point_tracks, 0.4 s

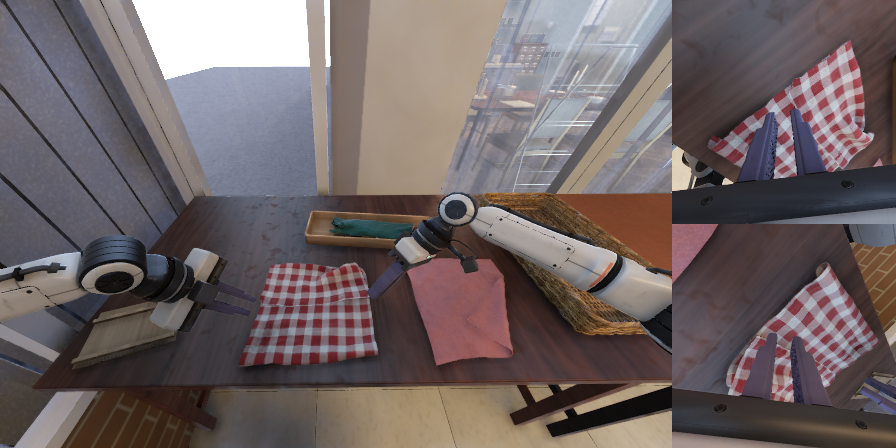R 97 161 536, -51 73 45, -66 0 -75, 18. L -203 181 504, 35 49 80, 32 -86 40, 18. Base. Head 0 40. Camera 537, 0 -77 -64
0: (408.8, 257.1, 0.481)
1: (379.7, 288.5, 0.550)
2: (371.3, 292.1, 0.522)
10: (200.7, 289.9, 0.408)
11: (248.7, 295.1, 0.511)
12: (240.7, 312.1, 0.496)
base: (0.000, 0.000, 0.000)
head: (-0.002, 0.699)

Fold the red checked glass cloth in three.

0: (396.8, 272.4, 0.433)
1: (376.1, 298.5, 0.522)
2: (373.6, 315.8, 0.484)
10: (208.2, 286.1, 0.403)
11: (249.4, 307.9, 0.492)
12: (234.0, 325.5, 0.469)
head: (-0.002, 0.696)
